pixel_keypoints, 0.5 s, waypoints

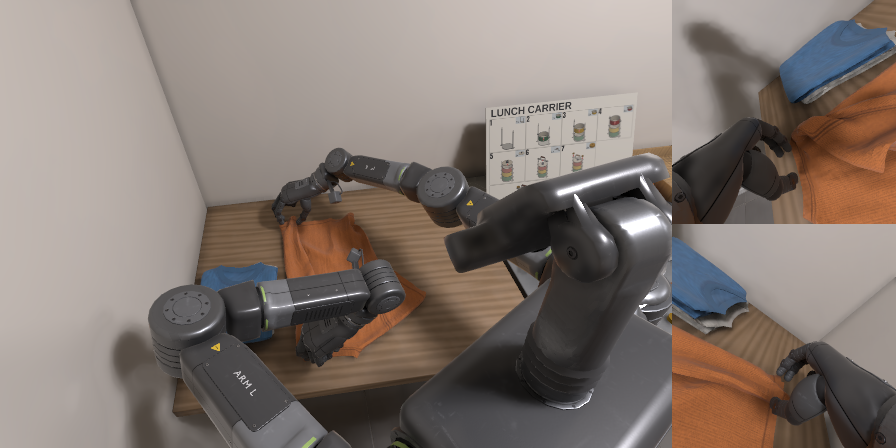R -126 -12 1072, -22 71 67, -97 -13 -18, 31, tips 15 23 124, 24 70 125, 6 69 125, -10 41 65, -21 39 59. L -24 255 786, 4 72 69, 98 -18 12, 30, tips 15 -24 124, 24 -70 125, 6 -70 125, -10 -40 66, -22 -39 59. Base. Camera 764, -4 -72 -69

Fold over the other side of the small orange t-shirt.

R462424472465479474450475478t500500500i500500500m500500500r500500501l501500500 L496600457509660451482647476t500500500i500499500m500500500r500500500l500500500 B500500500
